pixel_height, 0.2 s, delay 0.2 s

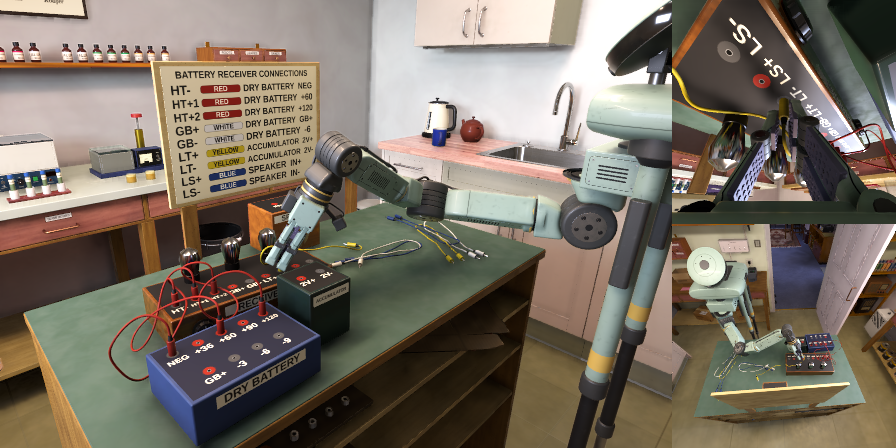R -114 379 826, -49 87 -2, 3 0 -100, 10. Base. Camera 482, 0 35 94, 100 -1 0

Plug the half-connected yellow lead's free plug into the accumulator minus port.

R278255106500500501515 B500500500
